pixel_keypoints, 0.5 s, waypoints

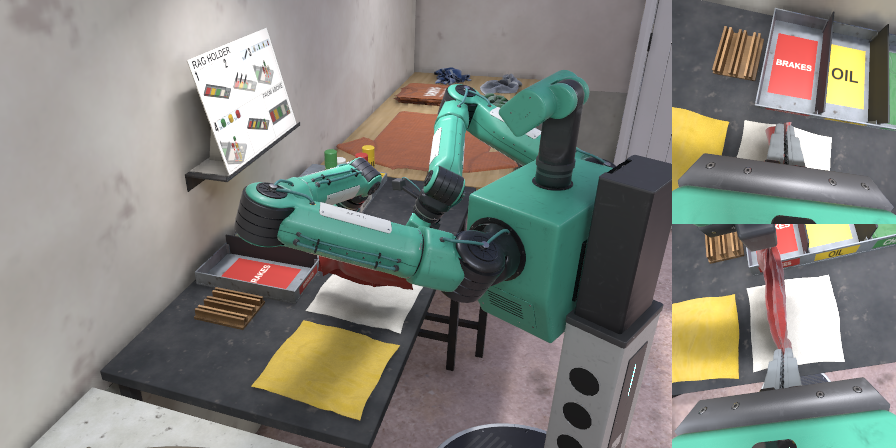R 156 64 1470, -41 72 57, 36 -44 82, 3. L -30 36 1537, -44 70 57, 36 -45 82, 3. Base. Camera 922, -3 -88 -47

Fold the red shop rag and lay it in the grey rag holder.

R587460559562515555565507558 L512447556494490555490499552 B500500500
